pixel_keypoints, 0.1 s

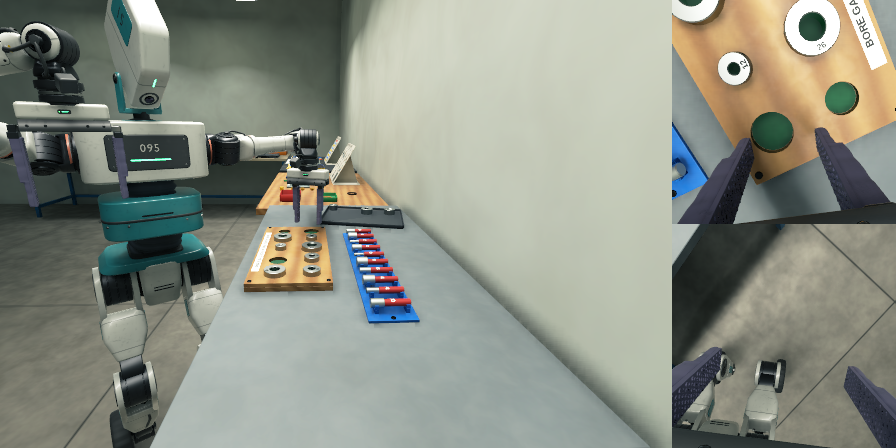R -486 -55 643, -2 96 29, -81 15 -56, 128. L -93 -15 1118, -2 96 28, -97 -9 23, 65. Base. Camera 367, 2 -96 -29

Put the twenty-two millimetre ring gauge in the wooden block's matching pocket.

R234359500291450500196462500 L482435538471485537492488539
